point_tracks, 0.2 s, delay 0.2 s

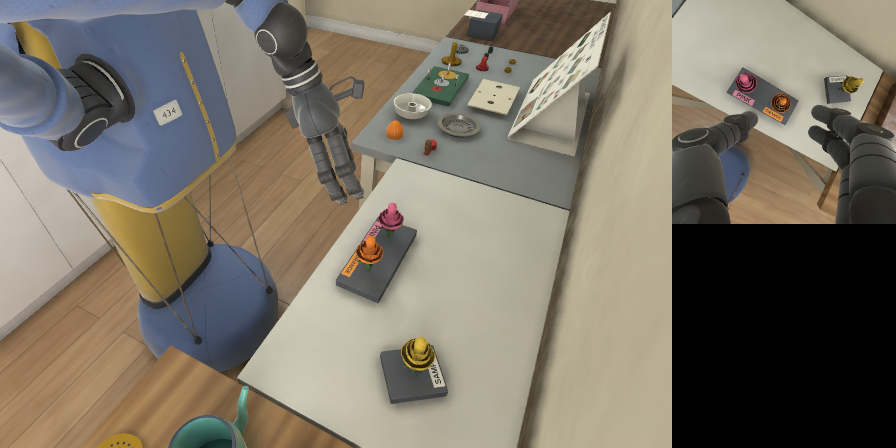R 22 -84 780, 39 75 54, -4 60 -80, 70, tips 0 -47 177, 15 45 178, -15 46 178. Base. Camera 749, 0 -71 -70
0: (319.8, 117.0, 0.715)
1: (347.4, 163.7, 0.816)
2: (346.8, 189.6, 0.744)
3: (0.000, -0.047, 0.177)
4: (0.015, 0.045, 0.178)
5: (-0.015, 0.046, 0.178)
base: (0.000, 0.000, 0.000)

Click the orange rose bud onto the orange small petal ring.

done
